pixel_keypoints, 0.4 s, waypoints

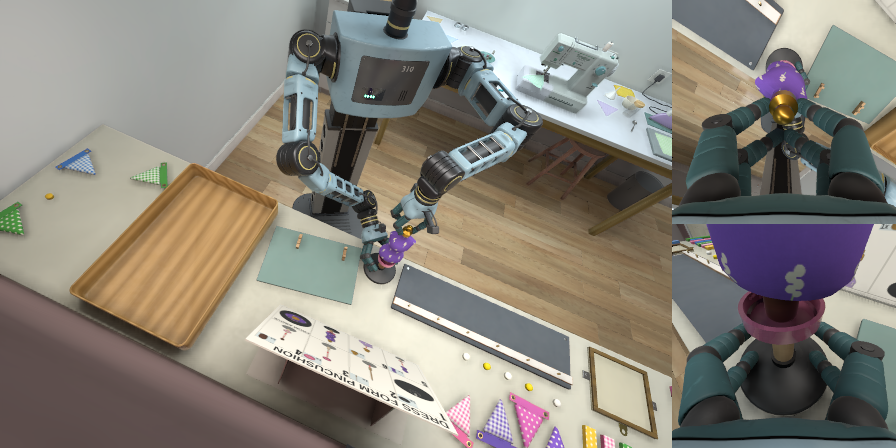R 155 135 1007, 28 95 -11, -92 23 -31, 59, tips 19 -38 131, 19 38 131, -19 37 131, -19 -38 131. L 189 3 823, -16 51 85, -97 8 -23, 21, tips 19 18 130, 19 -19 131, -19 -6 127, -19 6 127. Base. Camera 937, 16 -51 -85

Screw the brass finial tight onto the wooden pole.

R534509506555555509532565505t500500500i500500500m500501500r500502500 L592466498570498509578508488t500488496i500518493m500505497r500495497 B500500500
